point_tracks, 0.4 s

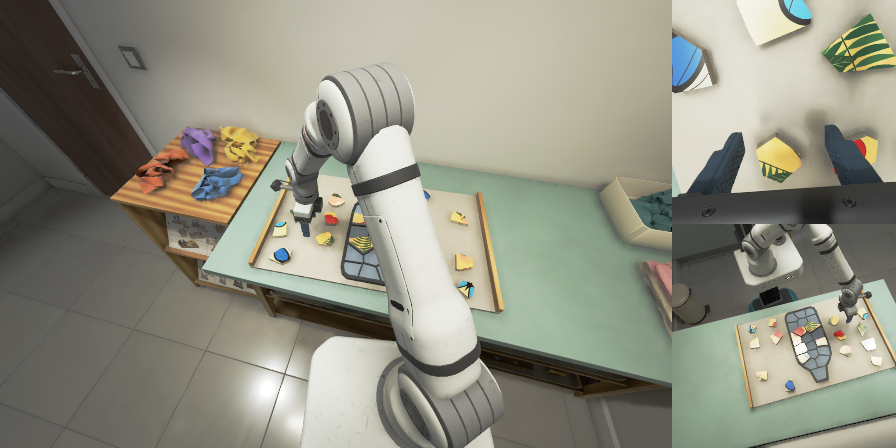R -85 -2 844, 0 62 78, 18 -77 61, 70. Base. Camera 739, 0 -62 -79
0: (305.0, 196.1, 0.750)
1: (305.0, 233.8, 0.816)
2: (311.7, 211.9, 0.871)
base: (0.000, 0.000, 0.000)

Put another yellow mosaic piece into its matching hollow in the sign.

0: (277.9, 194.2, 0.771)
1: (283.7, 231.1, 0.837)
2: (284.2, 209.8, 0.893)
